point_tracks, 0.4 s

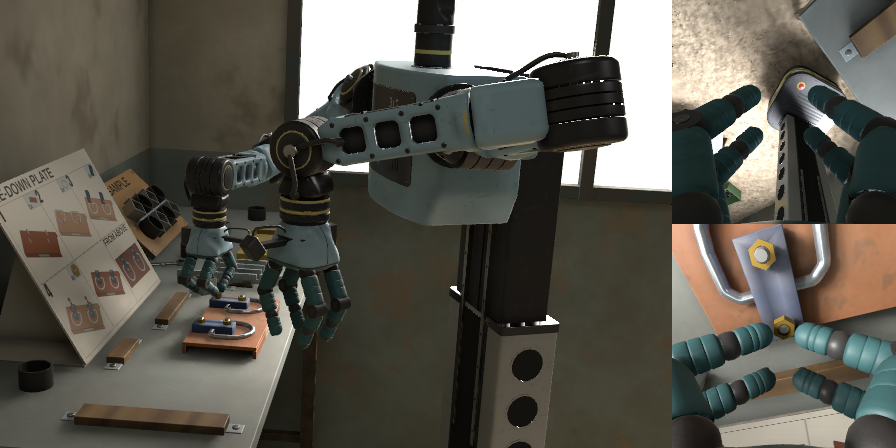R -230 130 1557, -4 97 24, -34 21 -92, 13, tips 19 -14 110, 19 14 109, -19 14 109, -19 -14 109. L -42 125 1048, -4 97 23, -70 -19 69, 33, tips 19 25 131, 19 -25 131, -19 -25 131, -19 25 131. Base. Camera 546, 4 -97 -24
0: (208.3, 230.8, 1.528)
1: (212.0, 292.6, 1.572)
2: (203.4, 297.8, 1.542)
3: (0.019, -0.014, 0.110)
4: (0.019, 0.014, 0.109)
5: (-0.019, 0.014, 0.109)
6: (-0.019, -0.014, 0.109)
10: (303.0, 230.0, 1.020)
11: (285.8, 319.9, 1.066)
12: (315.1, 331.9, 1.030)
13: (0.019, 0.025, 0.131)
14: (0.019, -0.025, 0.131)
15: (-0.019, -0.025, 0.131)
16: (-0.019, 0.025, 0.131)
base: (0.000, 0.000, 0.000)

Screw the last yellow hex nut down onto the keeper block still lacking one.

0: (209.1, 233.4, 1.509)
1: (203.0, 296.0, 1.549)
2: (214.0, 300.8, 1.527)
4: (0.019, 0.015, 0.109)
5: (-0.019, 0.013, 0.108)
10: (303.2, 230.1, 1.020)
11: (285.9, 319.9, 1.066)
12: (315.3, 332.0, 1.030)
13: (0.019, 0.024, 0.131)
15: (-0.019, -0.026, 0.131)
